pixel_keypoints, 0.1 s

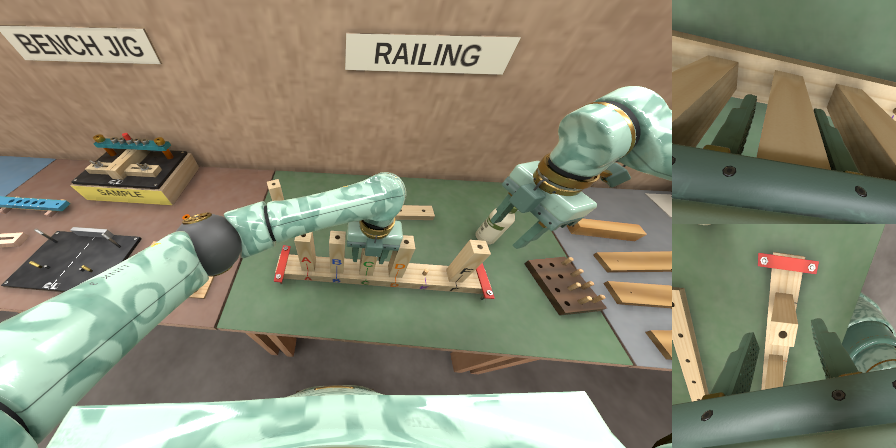R 340 11 454, 0 62 78, 27 75 -60, 53. L 79 82 569, -1 63 78, 100 8 -5, 53. Base. Head -1 52. Camera 1418, 0 -62 -78

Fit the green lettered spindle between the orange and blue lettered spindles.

R716437500 L539494469547544475517540475 B500500500
